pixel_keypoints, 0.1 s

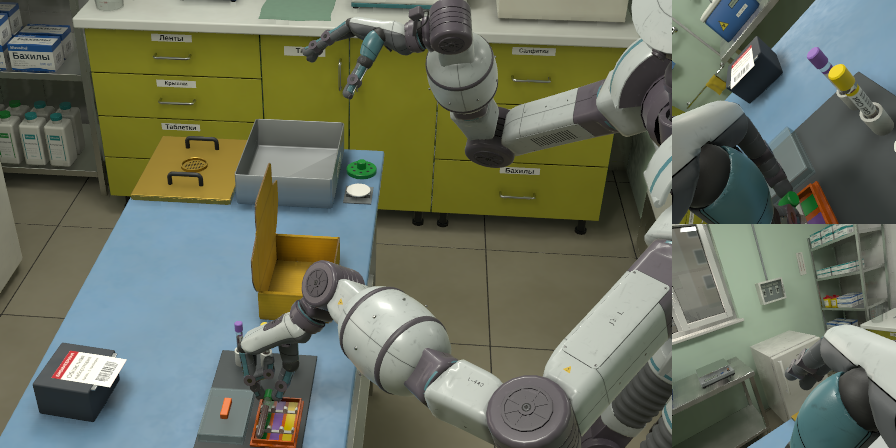R -11 -305 1879, -71 69 10, -54 -64 55, 119, tips 21 -14 152, 30 130 154, 6 130 155. L -122 301 1711, -2 94 35, 99 6 -9, 2, tips 21 -42 153, 24 -73 155, 9 -56 78. Base. Camera 1247, 0 -84 -55

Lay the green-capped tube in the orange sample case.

R537206500t500500500i500500500 L432657500439748499425745500t500501500i500499500m500500500 B500500500
